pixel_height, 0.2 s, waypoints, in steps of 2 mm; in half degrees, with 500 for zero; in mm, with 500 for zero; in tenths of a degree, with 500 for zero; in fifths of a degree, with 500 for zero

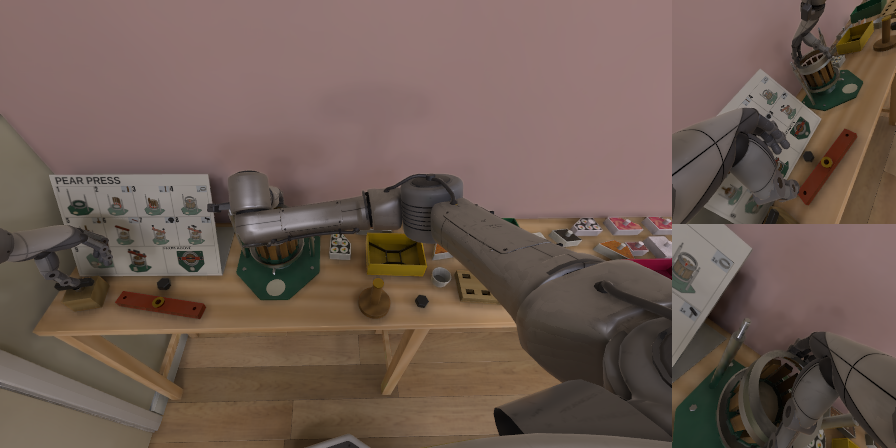R -179 594 535, 3 100 0, -1 0 100, 104, tips 8 -20 128, 25 118 131, 6 119 132, -11 117 130. L -528 541 348, 0 100 0, -48 0 -87, 48, tips 13 -18 134, 24 -83 136, 6 -83 135, -11 -84 131. Base. Head -15 48. Camera 1598, 0 75 67, 100 0 0

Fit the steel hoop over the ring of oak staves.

R268223499500500500500t493526505i496480505m501487502r503490502 L088269529500500500501t500500500m500500500r500499500 B500500500 E501500
